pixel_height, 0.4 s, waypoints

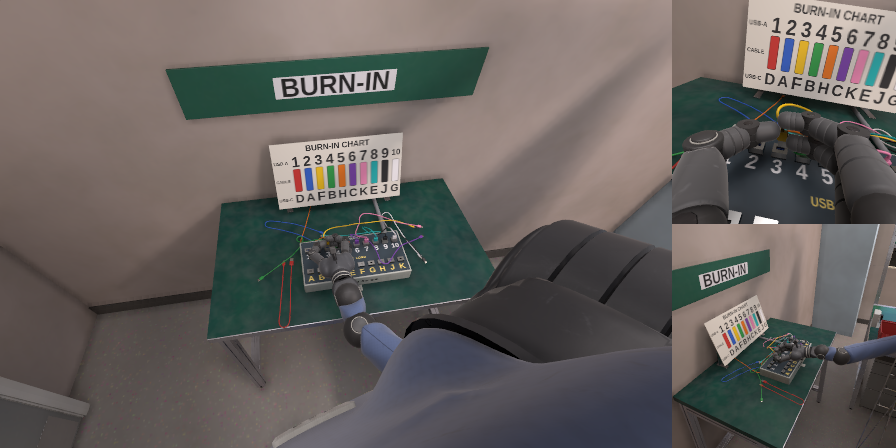R -31 849 631, -25 27 93, 96 -7 27, 1, tips 0 -16 160, 15 2 159, -15 14 161. Base. Head -35 50. Camera 953, 0 77 64, 100 0 0

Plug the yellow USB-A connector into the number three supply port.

R326237115499501501499t500510493i500495497m500491496 B500500500 E501500
